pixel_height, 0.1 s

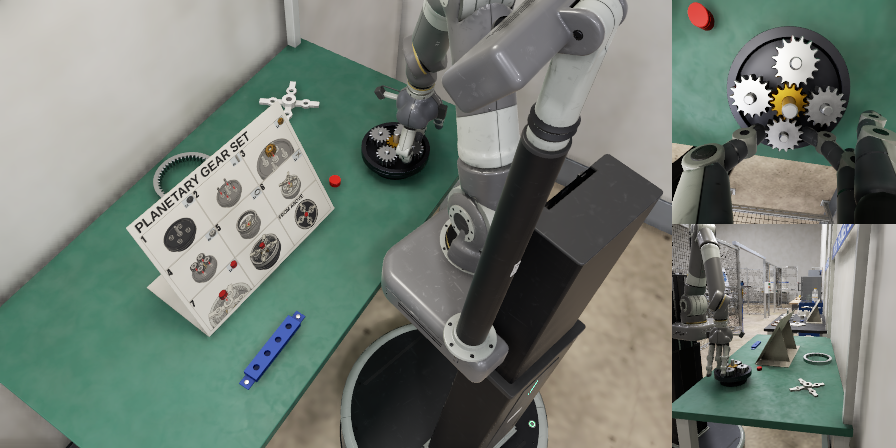R 177 1117 1023, 0 100 0, 45 0 90, 46, tips 0 -36 175, 30 106 172, 0 33 178, -30 99 175. Base. Camera 1199, 0 82 58, 100 1 0

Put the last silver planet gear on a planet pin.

R412145079500500500486t500509498i500502499m500487496r500500500
